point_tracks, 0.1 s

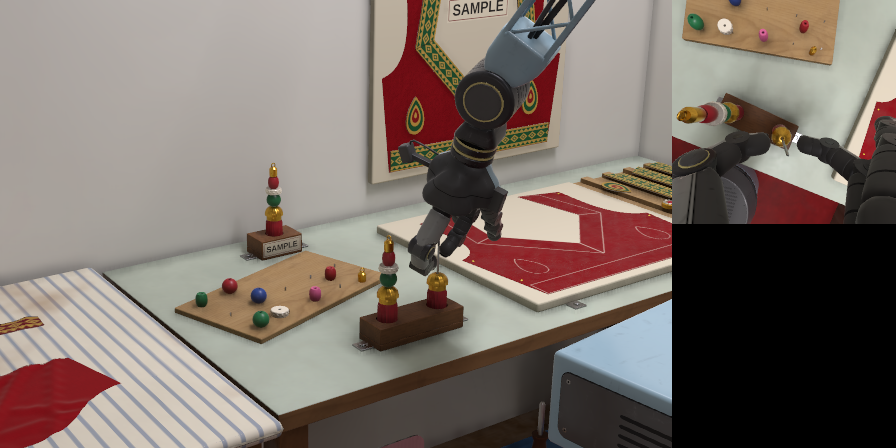R 145 50 1616, -22 81 55, 56 -36 75, 31, tips 0 -29 158, 30 118 163, 0 26 161, -30 121 160. Camera 696, 0 -94 -34
0: (458.7, 189.4, 1.550)
1: (426.9, 264.8, 1.597)
2: (444.4, 251.2, 1.636)
3: (0.000, -0.029, 0.158)
4: (0.030, 0.118, 0.163)
5: (0.000, 0.026, 0.161)
6: (-0.030, 0.121, 0.160)

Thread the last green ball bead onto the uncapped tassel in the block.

0: (449.6, 156.4, 1.531)
1: (417.3, 233.1, 1.579)
2: (435.1, 220.0, 1.617)
3: (0.000, -0.028, 0.158)
4: (0.030, 0.124, 0.158)
5: (0.000, 0.026, 0.160)
6: (-0.030, 0.124, 0.157)
